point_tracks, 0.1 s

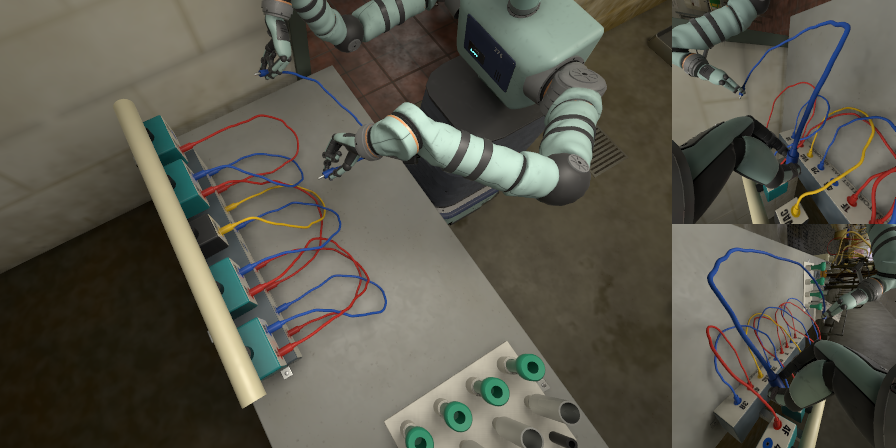R -161 -352 819, -61 47 63, 50 85 -16, 4, tips 13 28 104, 13 51 105, 6 38 52. L -14 -109 731, -51 65 56, 49 75 -44, 3, tips 13 -27 104, 13 -48 105, 5 -38 53. Base. Camera 912, -2 -34 -94
0: (293.1, 27.7, 0.744)
1: (262.7, 66.4, 0.821)
2: (267.5, 74.5, 0.817)
3: (0.013, 0.028, 0.104)
4: (0.013, 0.051, 0.105)
5: (0.006, 0.038, 0.052)
10: (359.9, 122.6, 0.664)
11: (330.9, 174.0, 0.726)
12: (325.5, 166.1, 0.736)
13: (0.013, -0.027, 0.104)
14: (0.013, -0.048, 0.105)
15: (0.005, -0.038, 0.053)
base: (0.000, 0.000, 0.000)

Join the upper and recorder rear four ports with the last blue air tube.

0: (293.2, 27.5, 0.743)
1: (263.0, 66.8, 0.820)
2: (267.0, 73.6, 0.817)
3: (0.014, 0.038, 0.101)
4: (0.015, 0.041, 0.102)
10: (360.2, 122.3, 0.663)
11: (330.7, 173.2, 0.726)
12: (326.1, 166.5, 0.735)
13: (0.016, -0.049, 0.095)
14: (0.017, -0.028, 0.095)
base: (0.047, 0.000, -0.003)
